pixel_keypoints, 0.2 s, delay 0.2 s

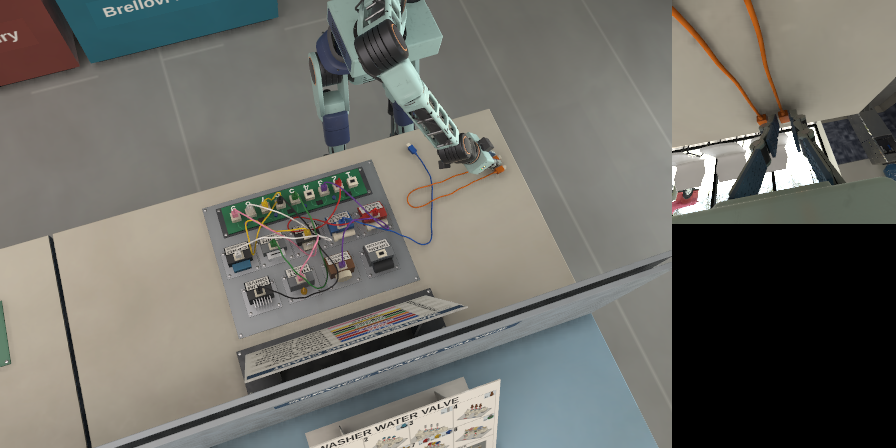R 447 -187 1730, 55 0 83, -46 -83 31, 20. Base. Camera 1550, 3 -37 -93

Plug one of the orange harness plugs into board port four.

R639397503
